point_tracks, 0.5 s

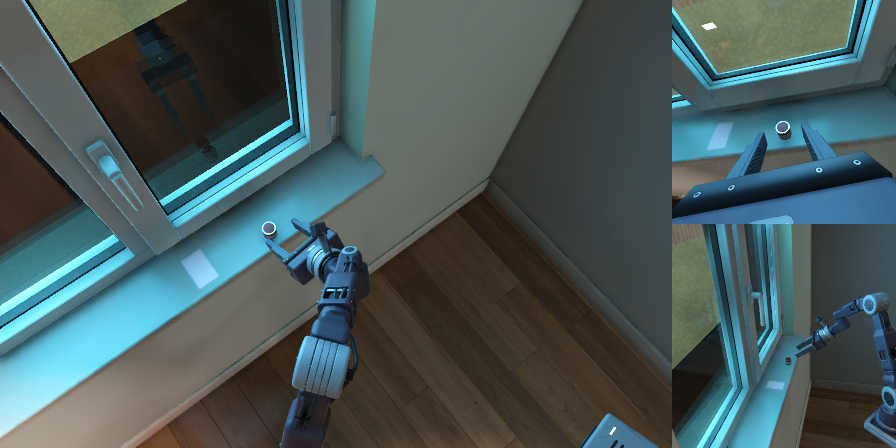R -108 23 1207, -55 -31 78, 73 -62 27, 59. Camera 1198, 0 -39 -92
0: (313.2, 254.2, 1.114)
1: (269.2, 246.0, 1.196)
2: (297.8, 222.4, 1.218)

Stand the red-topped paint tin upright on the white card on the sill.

0: (298.2, 245.1, 1.171)
1: (258.0, 238.3, 1.253)
2: (280.7, 218.0, 1.273)
